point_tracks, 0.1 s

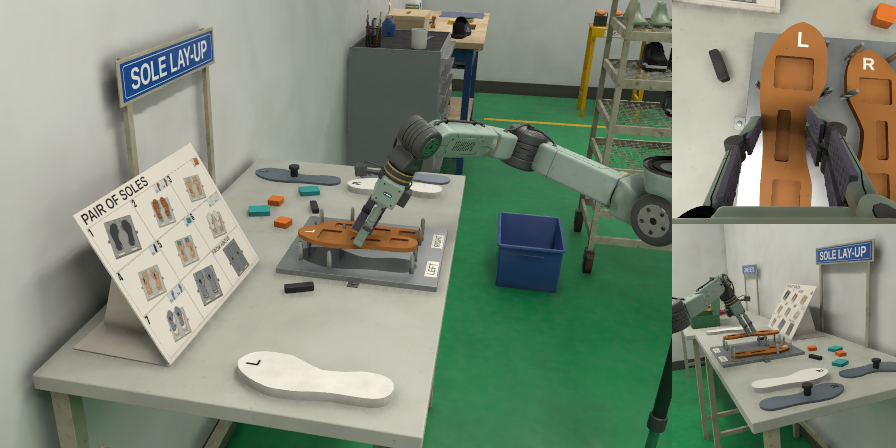R 57 18 1509, -45 78 43, 15 -40 90, 53. Base. Camera 712, 1 -92 -40
0: (388.2, 186.6, 1.458)
1: (359.3, 238.3, 1.476)
2: (363.3, 224.3, 1.542)
base: (0.000, 0.000, 0.000)

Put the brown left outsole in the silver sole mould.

0: (387.9, 197.5, 1.467)
1: (359.2, 247.7, 1.489)
2: (362.8, 234.9, 1.548)
